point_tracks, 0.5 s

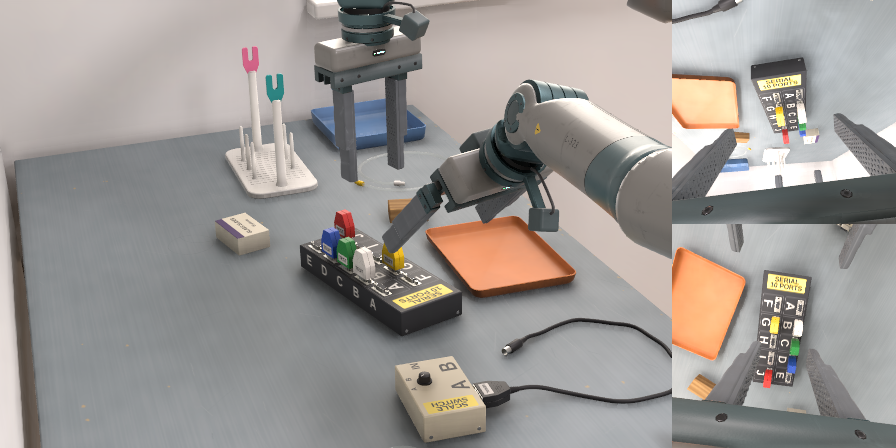R 47 -76 1428, 5 91 41, -85 25 -46, 60. L 126 1 1345, -34 41 85, -85 25 -46, 128. Camera 1505, -5 -91 -41
0: (368.1, 72.5, 1.379)
1: (397.5, 156.3, 1.447)
2: (345.2, 170.6, 1.410)
10: (484.8, 179.4, 1.243)
11: (388.8, 240.1, 1.310)
12: (488.1, 208.8, 1.379)

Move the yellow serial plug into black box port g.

done
